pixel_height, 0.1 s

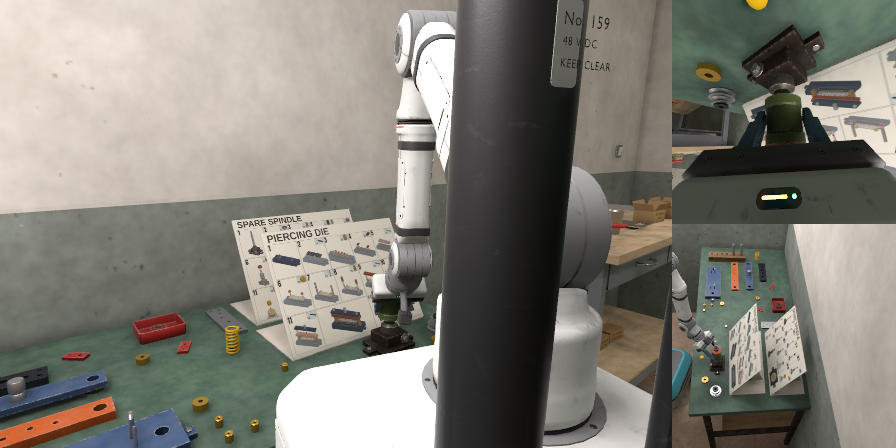R 129 358 906, -6 70 71, -100 0 -8, 52. Base. Camera 462, 0 18 98, 100 0 0

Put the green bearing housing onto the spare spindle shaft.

R389306103499500500515
